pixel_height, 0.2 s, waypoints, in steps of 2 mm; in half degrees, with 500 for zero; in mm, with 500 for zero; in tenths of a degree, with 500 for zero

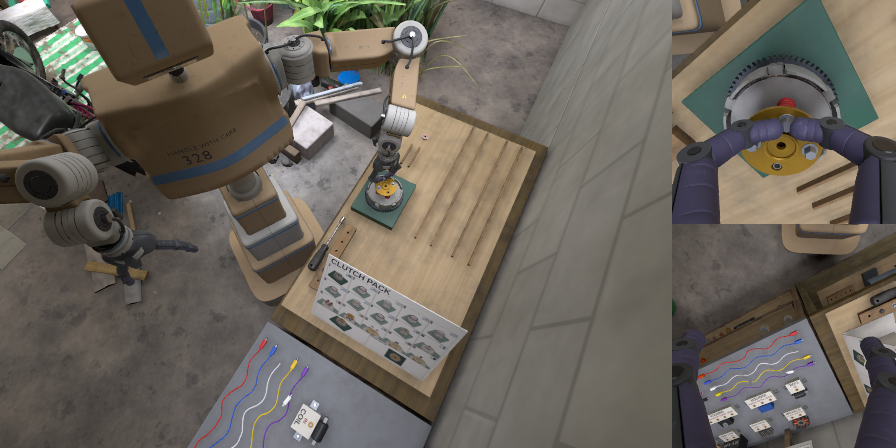R -412 687 198, 0 100 0, 87 0 49, 126, tips 0 -74 146, 0 74 147. L 126 1005 589, 0 100 0, 89 0 45, 4, tips 0 13 130, 0 -8 131. Base. Camera 1961, -4 92 39, 100 4 0

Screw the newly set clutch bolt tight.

R161263637 L382179478500561500496t500491495i500513491 B500500500
